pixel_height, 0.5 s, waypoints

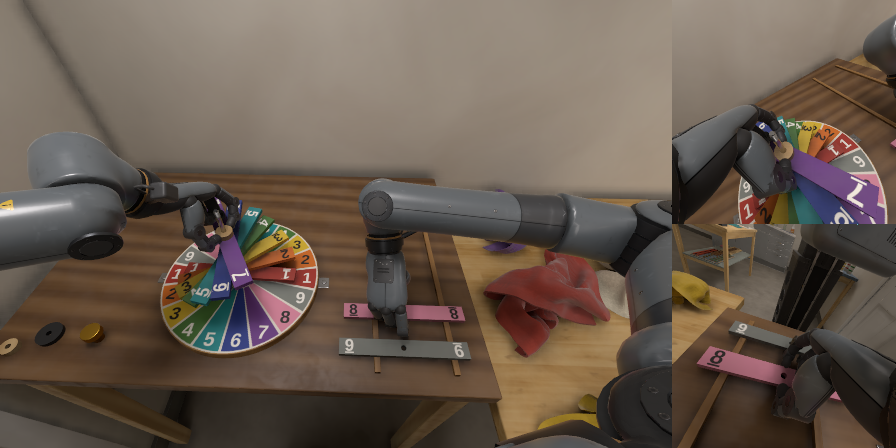R 122 519 259, 28 96 -4, -24 3 -97, 12, tips 17 26 107, 26 65 109, 6 44 71, -13 40 63. L -192 383 337, 28 95 -12, -18 -7 -98, 12, tips 18 -27 107, 26 -66 108, 6 -45 64, -14 -42 57. Base. Camera 526, 0 73 69, 100 0 0

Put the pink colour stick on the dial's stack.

R399303043501501500488t501511496i499487495m500500495r500501495 L223235143500500500503t500502500i500498500m500500500r500500500 B500500500
